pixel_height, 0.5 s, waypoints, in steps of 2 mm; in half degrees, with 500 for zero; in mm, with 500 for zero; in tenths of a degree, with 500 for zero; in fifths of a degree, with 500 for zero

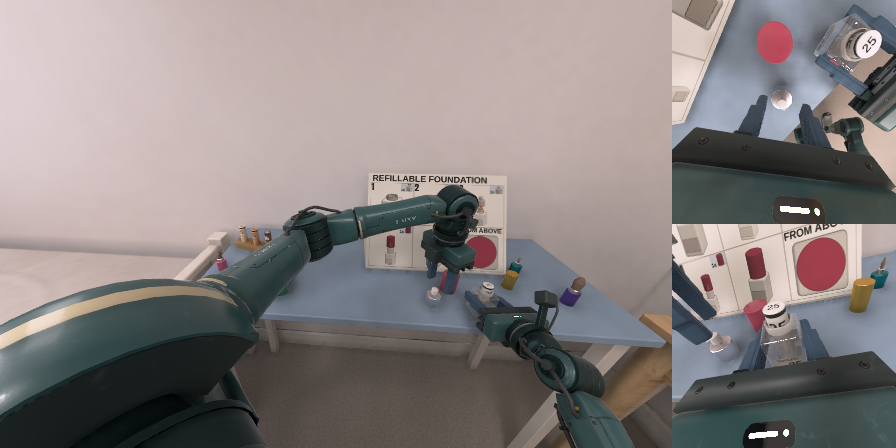R 355 413 407, -3 21 98, 100 0 3, 44. L 254 377 423, 7 100 3, 33 1 -94, 46. Base. Head 44 28. Camera 1211, 0 46 89, 100 0 0

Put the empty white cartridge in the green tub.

R479296399500500500477 L473270438516500455500 B500499500
